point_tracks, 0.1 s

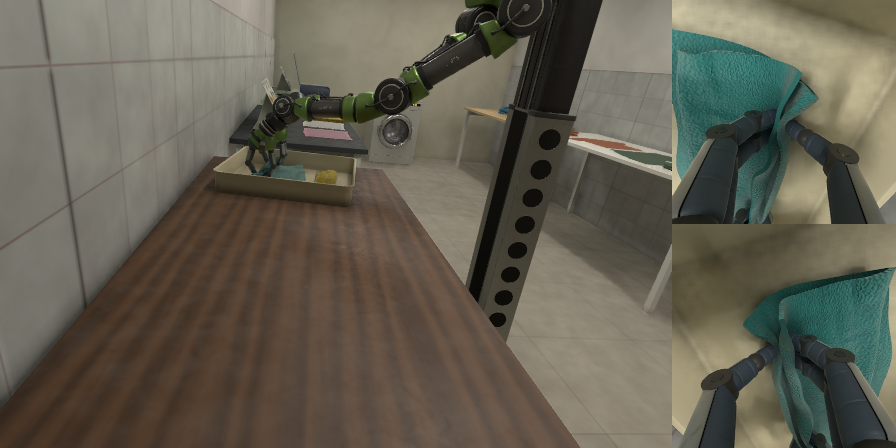R -237 -228 1544, -13 92 37, 97 20 -14, 6, tips 0 -16 146, 12 7 146, -12 8 146. L -256 -165 1382, -14 92 37, -99 -10 -12, 6, tips 0 10 145, 12 -13 147, -12 -14 146. Base. Camera 1249, 10 -92 -37
0: (274.5, 130.4, 1.500)
1: (268.7, 161.8, 1.546)
2: (275.3, 163.1, 1.542)
3: (0.000, -0.016, 0.146)
4: (0.012, 0.007, 0.146)
5: (-0.012, 0.008, 0.146)
10: (261.5, 138.4, 1.338)
11: (255.0, 173.5, 1.381)
12: (262.9, 174.4, 1.384)
13: (0.000, 0.010, 0.145)
14: (0.012, -0.013, 0.147)
15: (-0.012, -0.014, 0.146)
base: (0.000, 0.000, 0.000)

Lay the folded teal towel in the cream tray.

0: (274.5, 130.5, 1.500)
1: (269.4, 162.0, 1.546)
2: (274.4, 162.9, 1.543)
3: (0.000, -0.006, 0.142)
4: (0.012, 0.000, 0.144)
5: (-0.012, 0.001, 0.143)
10: (261.7, 138.6, 1.337)
11: (256.2, 173.8, 1.380)
12: (262.2, 174.5, 1.383)
13: (0.000, 0.000, 0.141)
14: (0.012, -0.005, 0.144)
15: (-0.012, -0.006, 0.144)
